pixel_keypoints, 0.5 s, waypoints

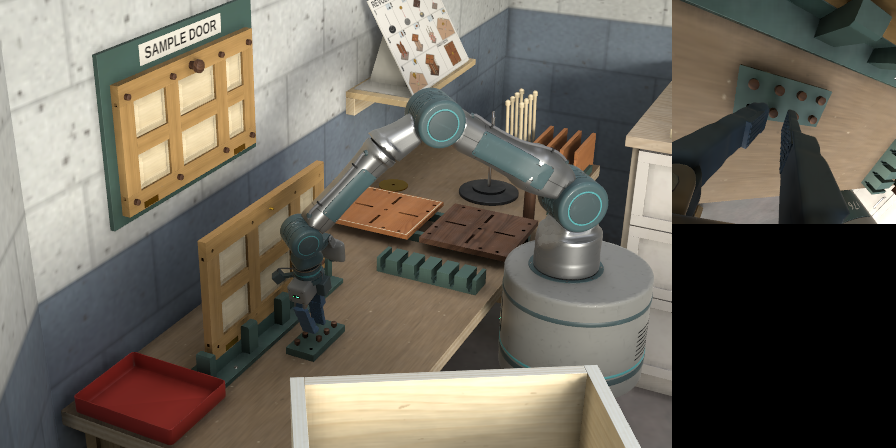R -43 219 2423, 12 78 62, 46 -60 66, 21. Base. Camera 1310, 0 -90 -43

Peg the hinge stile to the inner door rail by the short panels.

R473608508477674508485656508 B500500500
